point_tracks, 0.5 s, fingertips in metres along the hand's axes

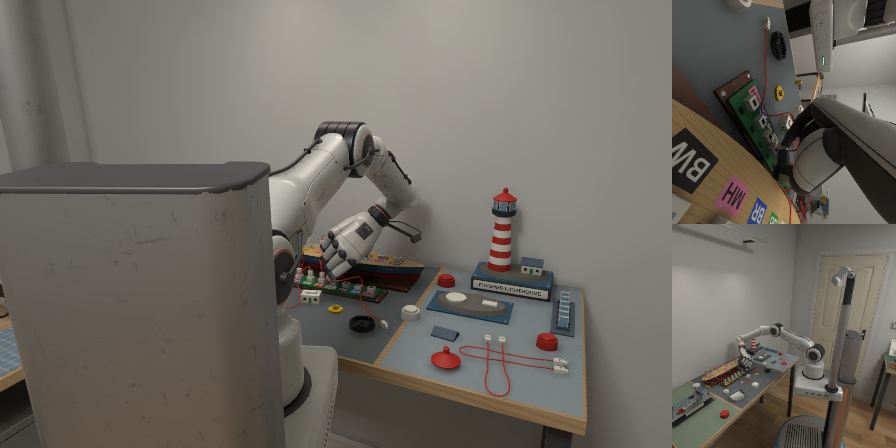R -15 141 1263, -57 64 51, -42 30 -86, 0, tips 25 55 154, 26 79 156, 10 64 89, -14 61 80, -31 59 73. Base. Camera 534, -2 -96 -29
0: (355.8, 247.9, 1.202)
1: (330.9, 273.9, 1.271)
2: (327.7, 276.8, 1.254)
3 thumb: (0.025, 0.055, 0.154)
4 index: (0.026, 0.079, 0.156)
5 middle: (0.010, 0.064, 0.089)
6 ring: (-0.014, 0.061, 0.080)
7 little: (-0.031, 0.059, 0.073)
base: (0.000, 0.000, 0.000)

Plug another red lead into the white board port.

0: (356.0, 251.0, 1.204)
1: (331.0, 276.7, 1.273)
2: (327.8, 279.7, 1.256)
3 thumb: (0.028, 0.079, 0.140)
4 index: (0.031, 0.055, 0.141)
6 ring: (-0.015, 0.061, 0.079)
